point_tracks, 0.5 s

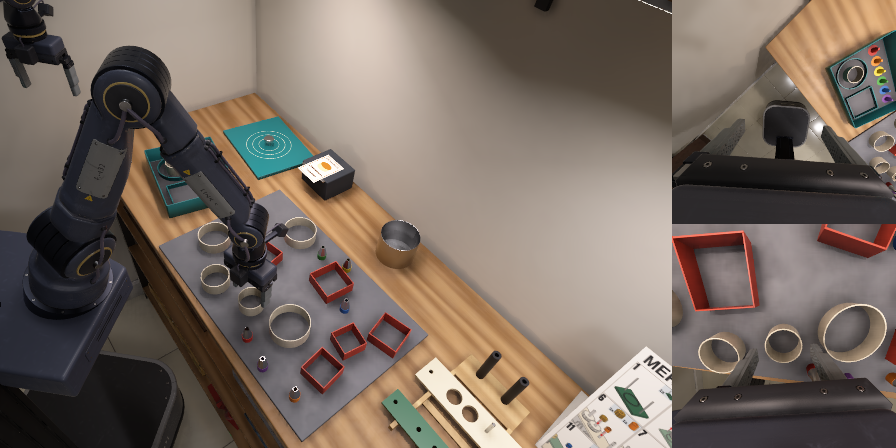R -192 152 1006, -12 67 73, 80 50 -32, 74. L -683 -331 1063, -12 67 73, 99 16 1, 110. Base. Camera 1791, 12 -67 -73
0: (249.1, 257.6, 0.918)
1: (234.9, 278.8, 1.021)
2: (265.7, 301.7, 0.990)
10: (30.4, 35.6, 0.976)
11: (76.5, 89.3, 1.064)
12: (22.6, 80.2, 1.063)
base: (0.000, 0.000, 0.000)

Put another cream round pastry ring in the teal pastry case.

0: (248.3, 257.4, 0.918)
1: (234.2, 278.6, 1.021)
2: (265.0, 301.5, 0.991)
base: (0.000, 0.000, 0.001)
